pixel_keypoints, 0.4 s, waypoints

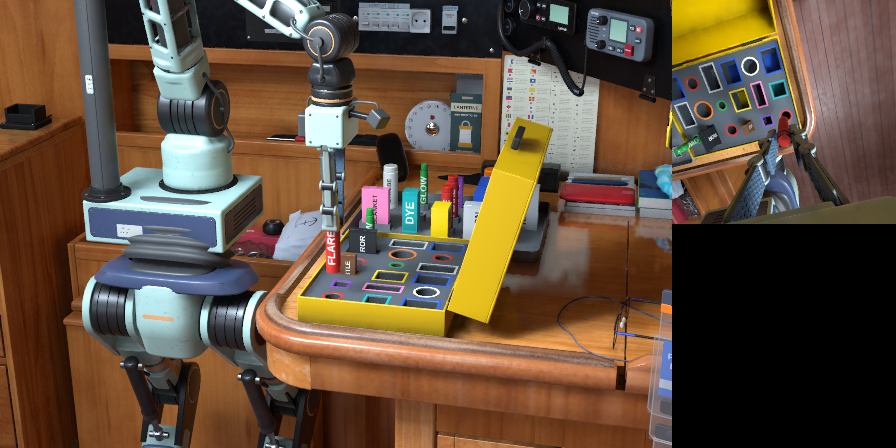R -4 -14 1636, 1 94 35, -26 34 -90, 22. Base. Camera 720, -1 -94 -34

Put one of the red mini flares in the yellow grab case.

R495399504499503501493514505 B500500500
